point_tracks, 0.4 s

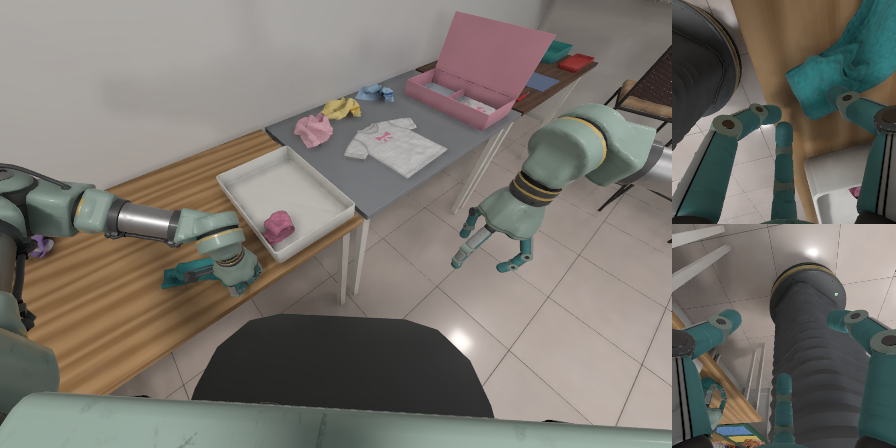R 275 57 497, -15 69 71, 1 72 -69, 89, tips 0 -53 147, 46 26 146, -46 26 147. L -236 149 651, -9 56 82, -82 -52 26, 34, tips 0 53 146, 10 -6 147, -10 -5 147. Base. Head 3 52. Camera 1426, 0 -62 -79
0: (514.1, 207.6, 0.412)
1: (464.3, 231.2, 0.535)
2: (486.0, 275.9, 0.459)
3: (0.000, -0.053, 0.147)
4: (0.046, 0.026, 0.146)
5: (-0.046, 0.026, 0.147)
10: (232.6, 260.3, 0.552)
11: (236.2, 274.7, 0.658)
12: (251.3, 286.8, 0.644)
13: (0.000, 0.053, 0.146)
14: (0.010, -0.006, 0.147)
15: (-0.010, -0.005, 0.147)
base: (0.000, 0.000, 0.000)
head: (0.049, 0.900)

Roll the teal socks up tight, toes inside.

0: (514.0, 207.6, 0.412)
1: (464.3, 231.2, 0.535)
2: (486.1, 276.0, 0.459)
4: (0.046, 0.027, 0.146)
5: (-0.046, 0.027, 0.147)
10: (234.1, 264.2, 0.566)
11: (238.3, 278.4, 0.671)
12: (253.1, 290.2, 0.656)
14: (0.010, -0.005, 0.147)
15: (-0.009, -0.005, 0.146)
